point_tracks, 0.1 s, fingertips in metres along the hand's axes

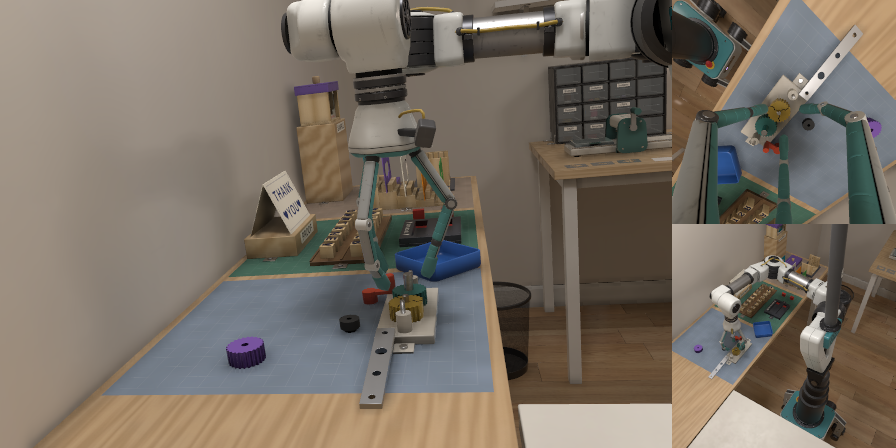R 75 57 734, 11 96 24, -99 10 7, 55, tips 0 -35 200, 29 17 200, -30 17 199. Camera 311, -12 -96 -23
0: (387.2, 172.5, 0.705)
1: (427.4, 266.8, 0.731)
2: (365.5, 272.5, 0.737)
3 thumb: (0.000, -0.035, 0.200)
4 index: (0.029, 0.017, 0.200)
5 middle: (-0.030, 0.017, 0.199)

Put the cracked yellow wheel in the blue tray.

0: (391.3, 196.9, 0.719)
1: (431.6, 288.2, 0.745)
2: (370.5, 294.6, 0.749)
4 index: (0.030, 0.017, 0.200)
